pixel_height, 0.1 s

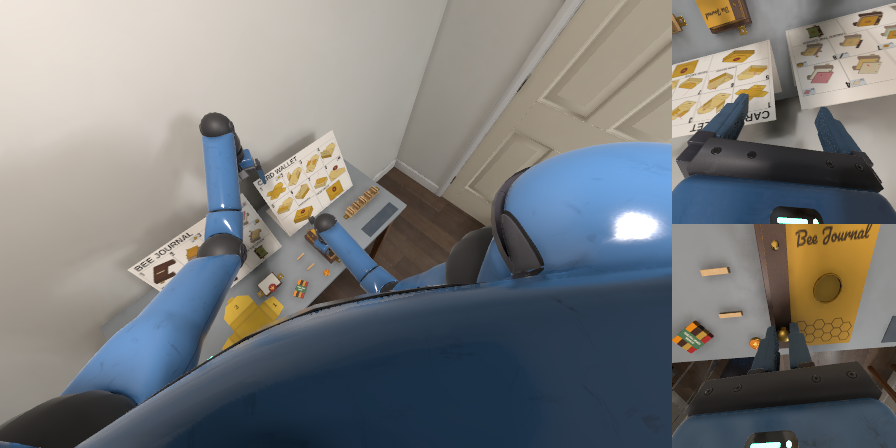R -34 879 340, 0 100 0, 64 0 77, 18. L -300 614 476, 0 100 0, -93 0 -37, 94. Base. Camera 951, 0 89 46, 100 0 0

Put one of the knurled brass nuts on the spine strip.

R327248072500501500510 L247183337 B500500500
